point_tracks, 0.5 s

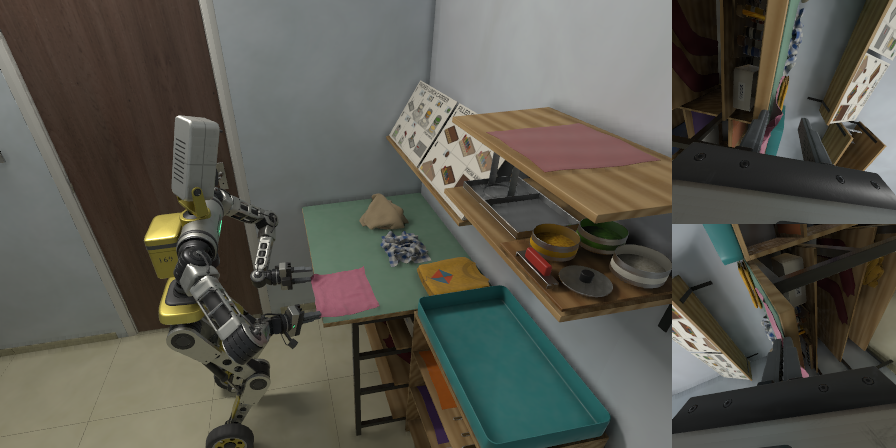R -69 338 1429, 85 -9 52, -21 85 48, 2. L -111 210 1607, 99 -7 9, -1 -85 -52, 42. Base. Camera 1826, -5 -85 -53
0: (286.7, 321.4, 1.366)
1: (316.9, 312.1, 1.423)
2: (315.8, 316.5, 1.434)
10: (279.4, 275.7, 1.596)
11: (308.0, 267.4, 1.590)
12: (308.8, 279.1, 1.623)
base: (0.000, 0.000, 0.000)

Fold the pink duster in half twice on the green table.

0: (286.7, 321.4, 1.366)
1: (316.9, 312.2, 1.423)
2: (315.8, 316.5, 1.434)
10: (280.5, 273.5, 1.602)
11: (309.4, 267.9, 1.595)
12: (309.6, 277.6, 1.622)
